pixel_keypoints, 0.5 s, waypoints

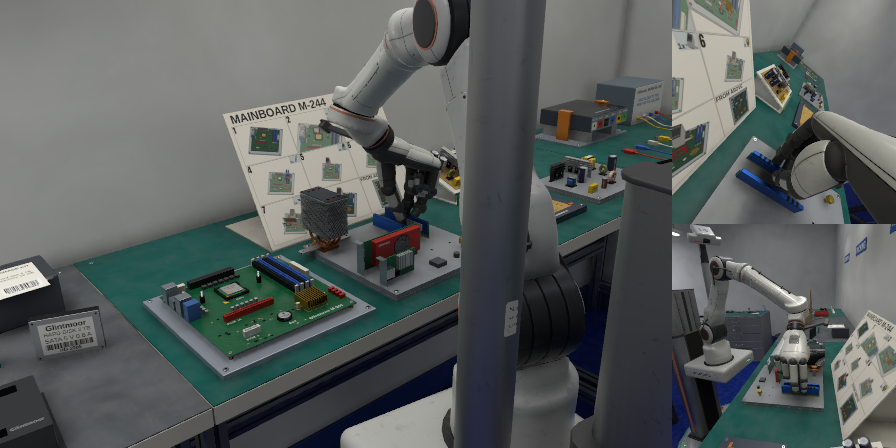R 147 -24 1363, 9 91 41, 78 -32 53, 1, tips 21 55 177, 34 77 179, 9 77 178, -15 60 80, -31 59 72. Base. Camera 534, -4 -93 -38

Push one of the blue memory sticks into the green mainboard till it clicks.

R559327460560415462564411462t502517493i498490496m499492496r500500500l501500500 B500500500
